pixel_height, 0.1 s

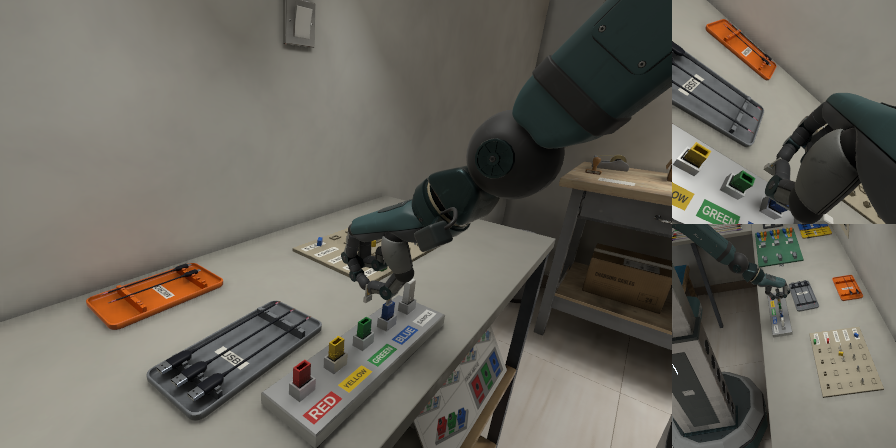R 52 242 417, -8 99 9, -67 -12 73, 0, tips 18 38 106, 19 51 108, 7 45 63. Base. Camera 328, 2 35 94, 100 -5 0

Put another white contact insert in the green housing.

R367290087500500500500t501504498i501495497m500500501 B505500501
